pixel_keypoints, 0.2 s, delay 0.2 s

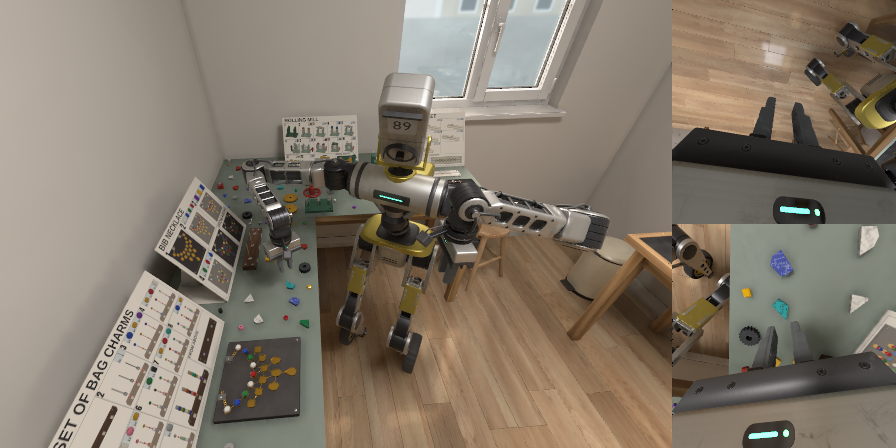R -172 147 1054, 0 78 62, -84 34 -42, 20. L 264 118 741, 0 78 63, -6 -63 77, 24. Base. Camera 877, -1 -78 -63

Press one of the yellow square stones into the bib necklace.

R445524499454560499444567500 L620517499605562499611583499 B474500482
